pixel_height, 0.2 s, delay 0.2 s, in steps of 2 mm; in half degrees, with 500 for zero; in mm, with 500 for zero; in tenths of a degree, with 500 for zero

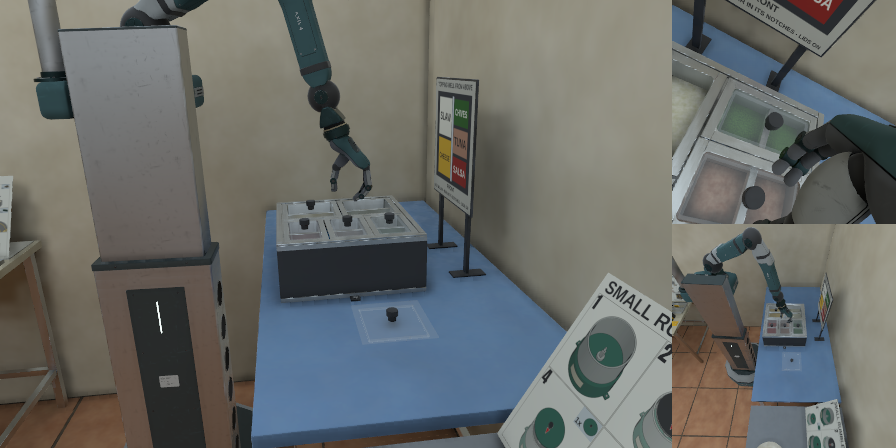R 14 303 1237, -30 95 12, 92 32 -24, 45, tips 15 17 125, 24 77 125, 6 77 125. Base. Camera 1326, -1 30 95, 100 4 0

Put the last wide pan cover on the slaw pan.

R345188513500500500499t500500500i500499500m500499500 B500500500
